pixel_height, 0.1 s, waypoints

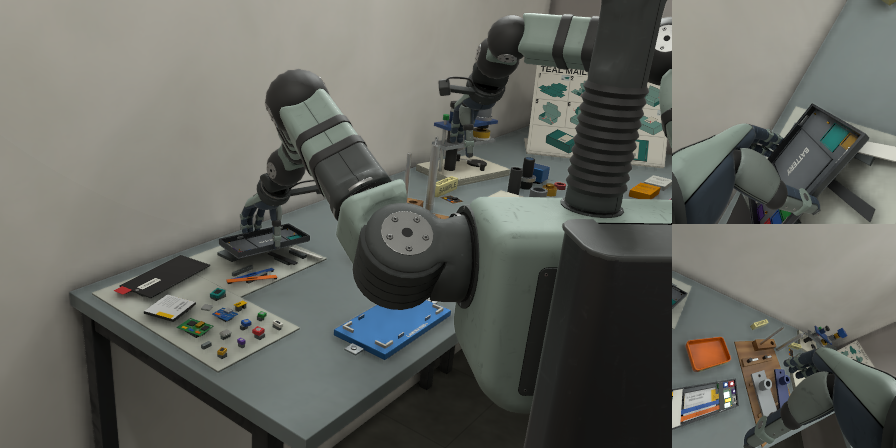R 252 345 1248, 0 100 0, -9 0 100, 81, tips 13 -10 103, 18 89 104, 3 90 105, -11 90 102. L -113 569 1290, 1 100 -2, 57 -2 -82, 75, tips 13 3 105, 17 -84 105, 3 -84 105, -11 -84 102. Base. Camera 618, 2 38 92, 100 -5 0

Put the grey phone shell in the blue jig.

R461144273500500500500 L282239060501551500485t499465498i500520501m500510500r501506501 B500500500
